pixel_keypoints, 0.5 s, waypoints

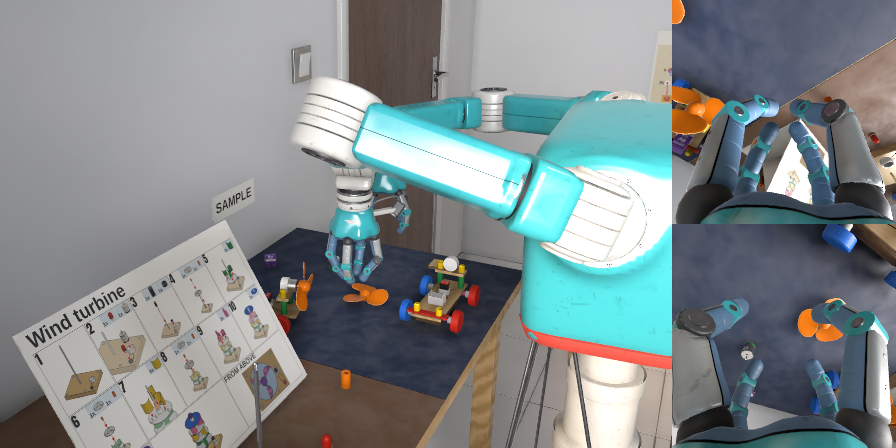R 104 -2 1487, 1 93 36, -69 27 -67, 75, tips 0 -48 123, 40 0 123, 0 41 123, -40 0 123. L 31 86 1220, 0 93 37, 95 11 -29, 19, tips 0 16 123, 16 0 123, 0 -16 123, -16 0 123. Base. Camera 689, -1 -93 -37

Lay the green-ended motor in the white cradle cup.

R509429542524501534496512550t500512500i495500500m500494500r505500500 L517476500528574499505570501t500499500i500500500m500500500r500500500 B500500500
